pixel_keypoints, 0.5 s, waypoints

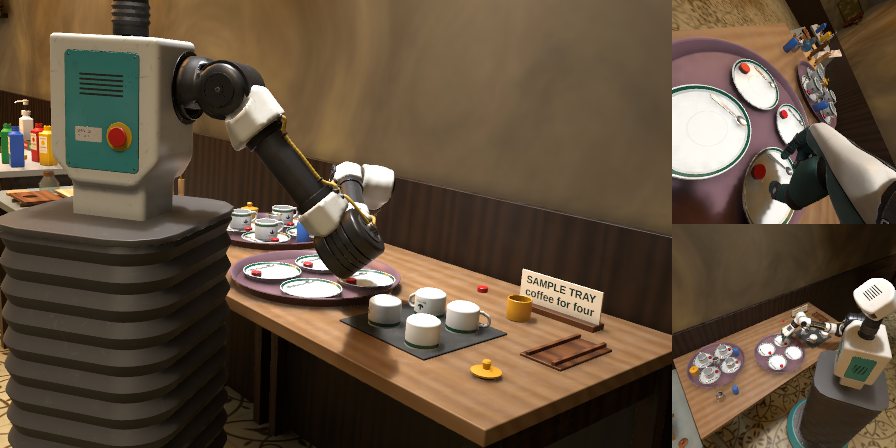R 38 78 1704, 15 92 37, -63 -20 75, 20, tips 15 23 125, 15 73 125, 6 43 74, -10 40 66, -21 39 59. Base. Camera 1320, 5 -97 -22

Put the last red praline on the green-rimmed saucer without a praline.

R534452500543531495534522501t500495500i500503500m500500500r500500500l500500500 B500500500
